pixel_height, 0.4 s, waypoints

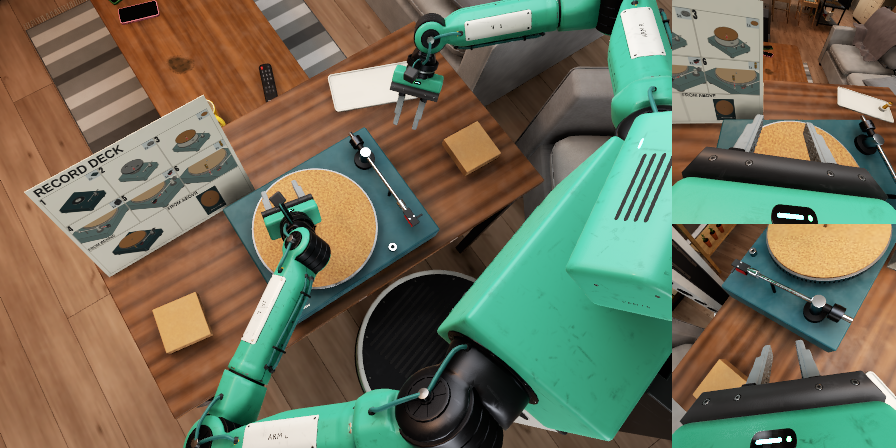R 172 1084 591, -17 81 -57, -96 0 29, 35. L -118 1047 396, -32 55 78, 93 0 38, 60. Base. Camera 1247, 0 96 29, 100 0 0

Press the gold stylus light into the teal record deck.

R409092132500551500500 L279191200 B500500500
